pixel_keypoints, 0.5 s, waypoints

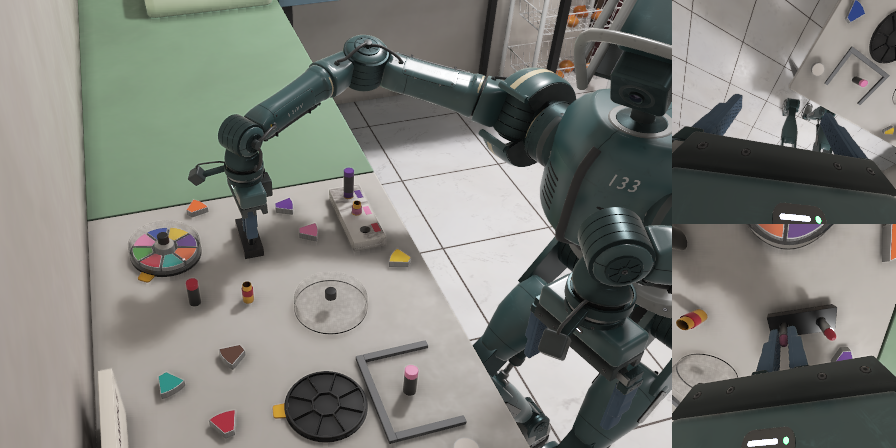R -162 9 1367, 0 76 65, -35 -61 71, 12. L 273 182 841, 0 77 64, -53 -54 65, 110. Base. Camera 938, 0 -77 -64

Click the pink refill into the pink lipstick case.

R408413488414495492412486485 B500500500
